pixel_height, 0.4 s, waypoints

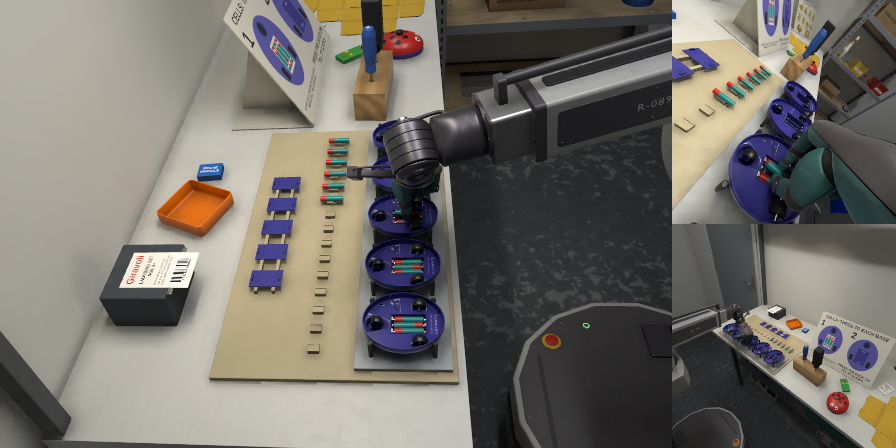R 54 724 773, -1 100 -7, 14 7 99, 0, tips 17 38 121, 16 59 122, 7 33 74, -8 29 68, -17 31 60. Base. Camera 778, -7 69 72, 100 10 0

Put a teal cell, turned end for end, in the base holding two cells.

R407209056501500500500t500499500i500501500m500500500r500501500l501500502 B500500500
